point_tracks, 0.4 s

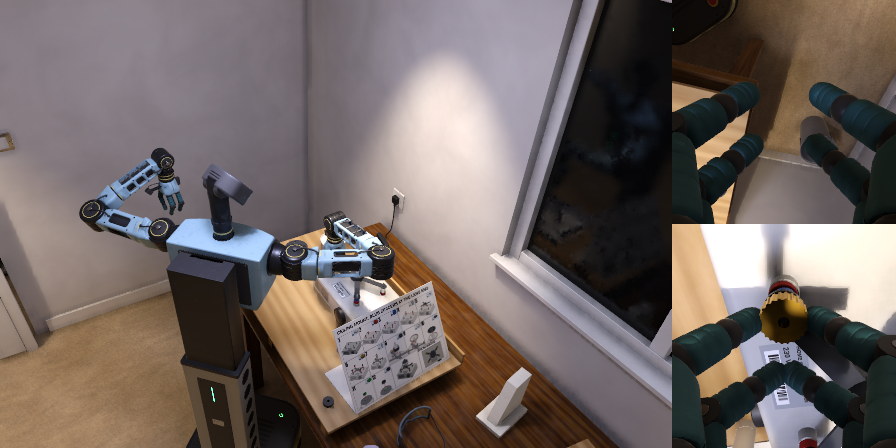R -9 167 2065, -3 80 60, 93 -20 31, 21, tips 18 -18 130, 19 19 131, -19 6 126, -19 -5 126. L -646 -64 2068, -3 80 60, -70 -44 56, 28, tips 19 22 131, 19 -22 131, -19 -21 131, -19 21 131. Base. Camera 1607, 3 -80 -60
0: (333.5, 241.7, 1.993)
1: (327.8, 266.5, 2.059)
2: (337.5, 264.2, 2.071)
3: (0.018, -0.018, 0.130)
4: (0.019, 0.019, 0.131)
5: (-0.019, 0.006, 0.126)
6: (-0.019, -0.005, 0.126)
10: (166.3, 181.0, 1.995)
11: (168.2, 204.1, 2.081)
12: (174.6, 209.3, 2.054)
13: (0.019, 0.022, 0.131)
14: (0.019, -0.022, 0.131)
15: (-0.019, -0.021, 0.131)
16: (-0.019, 0.021, 0.131)
base: (0.000, 0.000, 0.000)

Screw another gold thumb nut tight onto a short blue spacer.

0: (329.1, 241.5, 1.994)
1: (325.7, 263.9, 2.072)
2: (331.3, 266.3, 2.061)
3: (0.018, 0.000, 0.123)
4: (0.019, -0.009, 0.118)
5: (-0.019, -0.007, 0.119)
6: (-0.019, 0.007, 0.119)
10: (166.3, 181.0, 1.996)
11: (168.3, 204.1, 2.081)
12: (174.6, 209.3, 2.055)
15: (-0.019, -0.022, 0.131)
16: (-0.019, 0.021, 0.130)
base: (0.000, 0.000, 0.001)
